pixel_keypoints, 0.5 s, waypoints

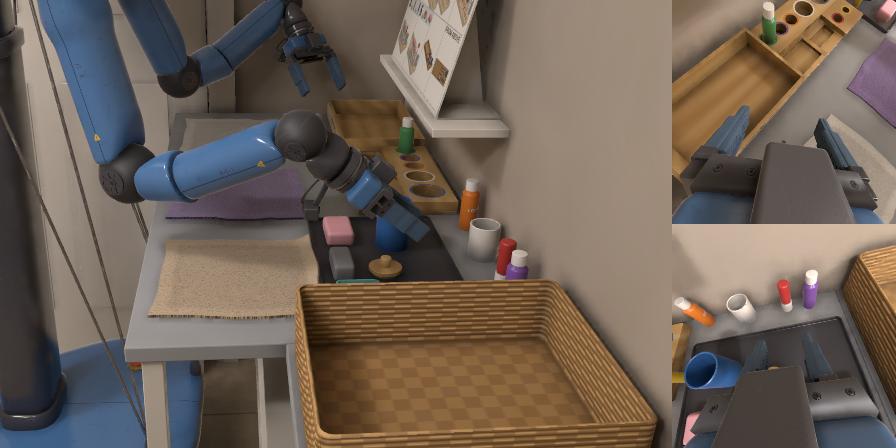R 119 -3 1231, 76 55 35, 10 43 -90, 49. L -31 -318 1865, 38 91 -16, -79 23 -57, 94. Base. Camera 624, 4 -91 -42

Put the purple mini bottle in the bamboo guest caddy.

R567483470620535471632566470 L466226500 B500500500
